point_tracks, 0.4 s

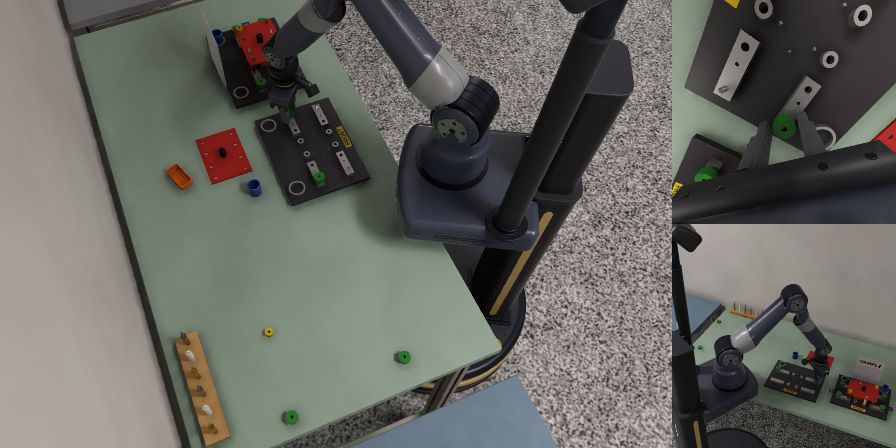R -123 -289 1631, 1 50 87, -30 83 -47, 34. Base. Camera 2134, -1 -50 -87
0: (284.0, 79.7, 1.527)
1: (291.0, 104.1, 1.644)
2: (284.0, 119.6, 1.619)
base: (0.000, 0.000, 0.000)

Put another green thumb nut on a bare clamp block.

0: (284.7, 76.1, 1.493)
1: (291.0, 101.1, 1.610)
2: (285.3, 117.2, 1.584)
